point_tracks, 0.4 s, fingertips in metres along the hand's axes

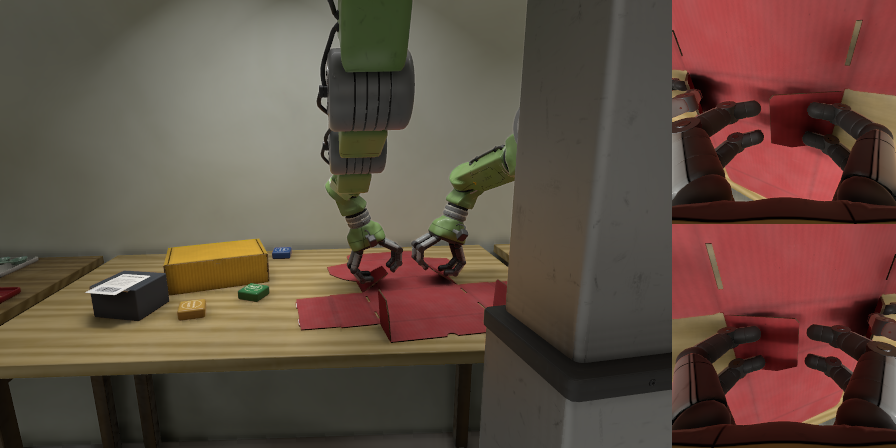R 252 124 1078, -33 93 16, -93 -29 -22, 45, tips 18 -30 131, 18 31 131, -18 31 131, -18 -30 130. L 117 131 1057, 38 89 26, -91 40 -5, 46, tips 18 31 130, 18 -31 130, -18 -30 131, -18 29 130. Base. Camera 402, -3 -97 -23
0: (448.1, 227.7, 1.058)
1: (441.9, 273.4, 1.085)
2: (420.1, 266.8, 1.071)
3 thumb: (0.018, -0.030, 0.131)
4 index: (0.018, 0.031, 0.131)
5 middle: (-0.018, 0.031, 0.131)
6 ring: (-0.018, -0.030, 0.130)
10: (363.5, 233.0, 1.026)
11: (368.7, 279.2, 1.056)
12: (391.8, 268.8, 1.059)
13 thumb: (0.018, 0.031, 0.130)
14 index: (0.018, -0.031, 0.130)
15 middle: (-0.018, -0.030, 0.131)
16 ring: (-0.018, 0.029, 0.130)
base: (0.000, 0.000, 0.000)

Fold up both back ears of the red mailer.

0: (445.9, 234.5, 1.061)
1: (441.4, 280.0, 1.088)
2: (419.3, 274.3, 1.075)
4 index: (0.018, 0.030, 0.130)
5 middle: (-0.018, 0.030, 0.130)
6 ring: (-0.018, -0.030, 0.131)
10: (365.2, 239.8, 1.030)
11: (368.9, 285.9, 1.060)
12: (392.1, 276.1, 1.064)
13 thumb: (0.018, 0.031, 0.131)
14 index: (0.018, -0.030, 0.131)
